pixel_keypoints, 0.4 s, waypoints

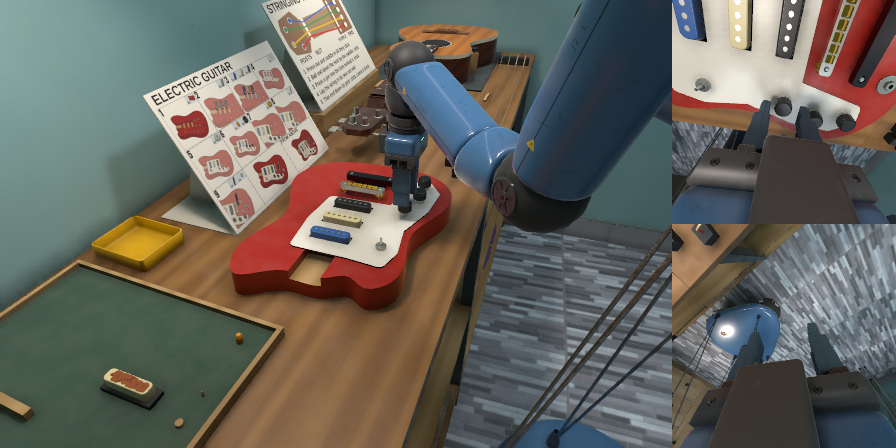R 495 -203 1019, 4 83 55, 75 -39 54, 60. L 124 -56 861, 4 83 55, 40 -52 75, 36. Base. Camera 529, -4 -83 -55

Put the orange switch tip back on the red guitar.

R745271500 L505395374513488381502509387 B500500500
